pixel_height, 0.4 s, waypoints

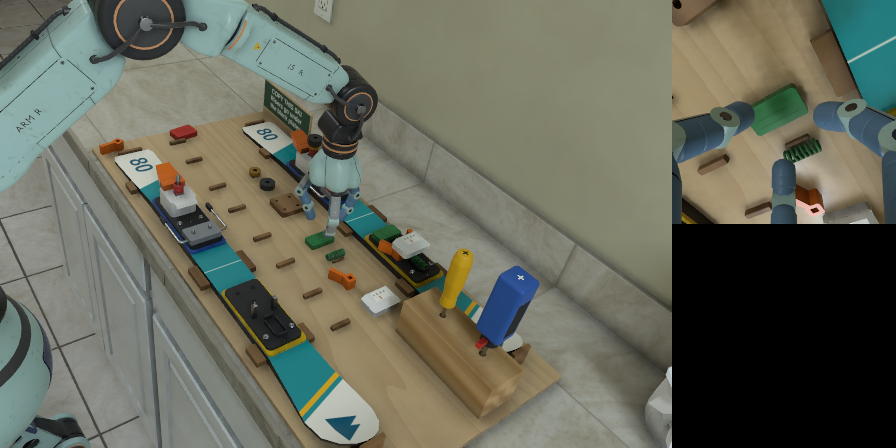R 76 686 877, -1 100 0, 91 1 -41, 45, tips 0 -31 147, 27 15 146, -26 15 146. Base. Camera 750, 8 62 78, 99 -13 0

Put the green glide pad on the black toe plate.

R323233029500501499499t500501500i500499500m500500500 B500500500
